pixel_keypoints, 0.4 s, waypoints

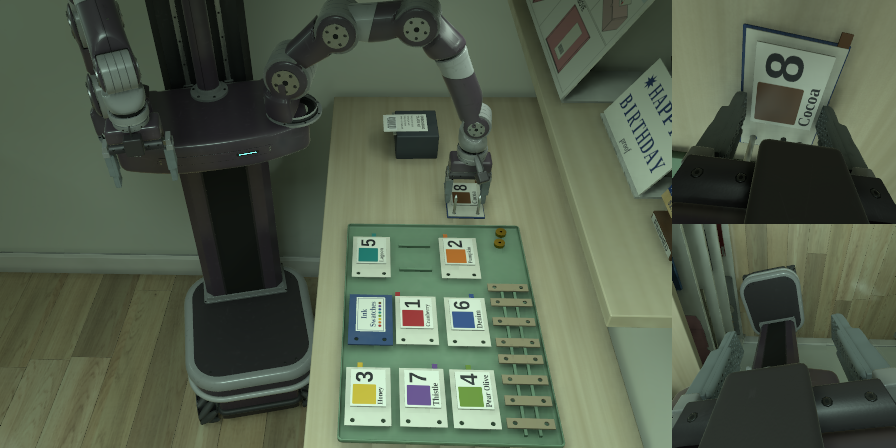R -361 -93 1298, 3 73 69, -98 14 -11, 94. L 315 -67 1665, 1 72 69, 100 3 -5, 74. Base. Camera 1122, -3 -73 -69

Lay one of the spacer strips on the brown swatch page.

R296348500 L634393494647452495608451495 B500500500
